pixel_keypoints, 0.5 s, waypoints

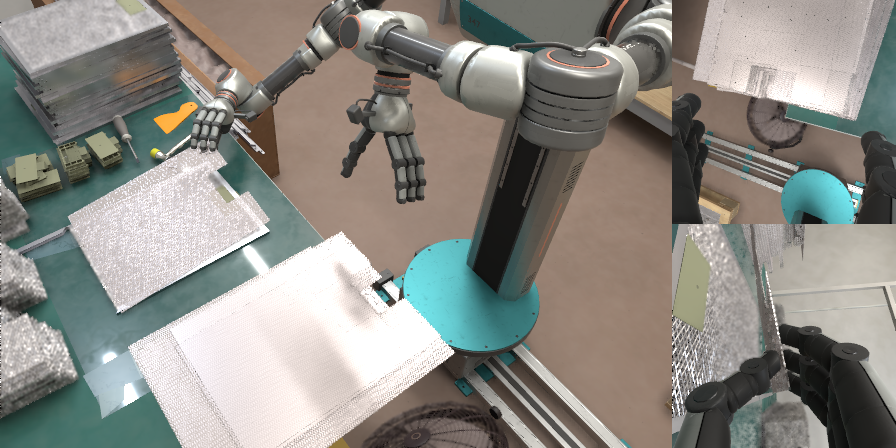R -313 -186 1409, -18 75 -63, 0 -64 -77, 0, tips 0 -10 144, 23 3 146, 0 3 146, -23 3 146. L 71 -74 1009, -12 94 32, -68 -31 66, 126, tips 0 76 145, 23 -74 147, 0 -74 147, -23 -74 147. Base. Camera 1051, 0 -65 -76

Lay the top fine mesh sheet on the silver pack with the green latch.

R383340508372406535370400533t500524486i500484492m500484492r500486492 L551329500t500500500 B500500500
